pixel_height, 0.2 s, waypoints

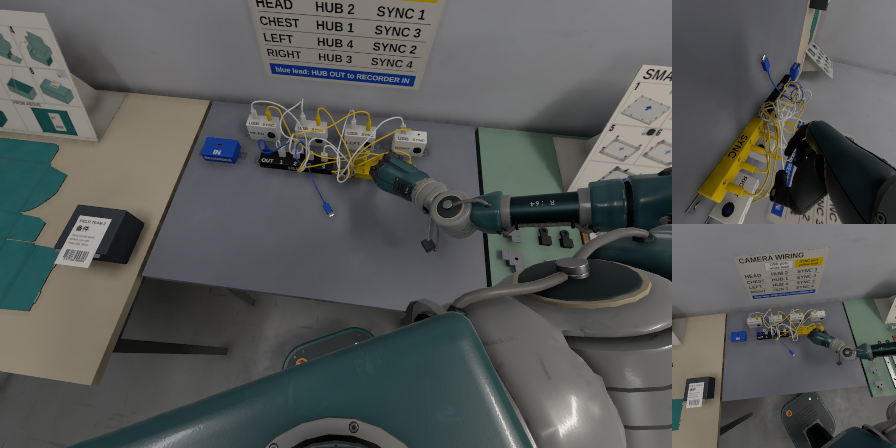R 136 572 411, 15 46 87, -99 1 17, 12, tips 18 28 106, 17 66 108, 6 44 74, -10 41 66, -21 39 60. Base. Head -18 65. Camera 674, 0 91 41, 100 0 0

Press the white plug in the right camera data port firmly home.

R405155123496497501501t500500500i500500500m500500500r500500500l500500500 B500500500
